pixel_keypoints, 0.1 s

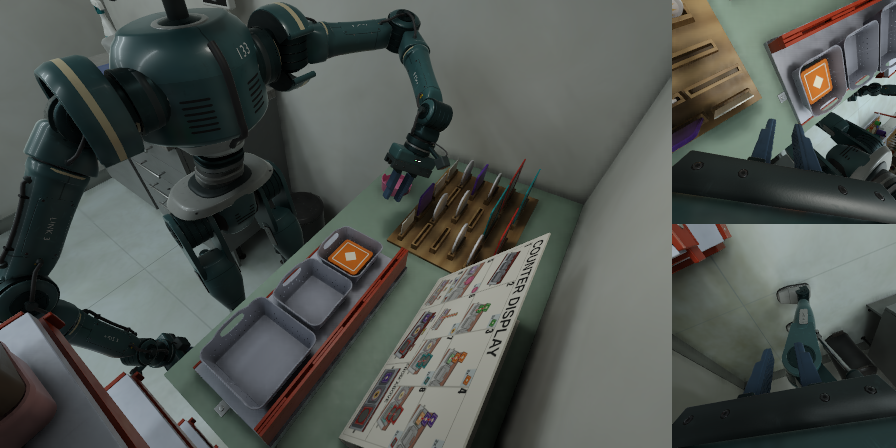R -415 386 965, 26 39 88, -72 -54 45, 30. L 143 -73 827, -37 81 45, -89 -17 -42, 24. Base. Camera 1509, -3 -70 -71

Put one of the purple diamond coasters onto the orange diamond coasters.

R330691500 L584387502554447516569453509
